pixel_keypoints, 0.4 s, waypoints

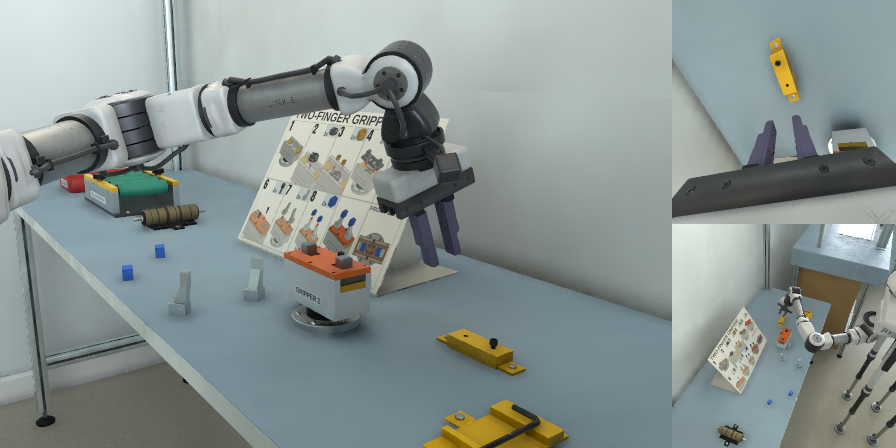R 130 32 787, 27 88 38, -84 41 -35, 24. Base. Camera 1141, 0 -97 -24

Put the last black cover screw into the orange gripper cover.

R622425481637556484625579458 B500500500
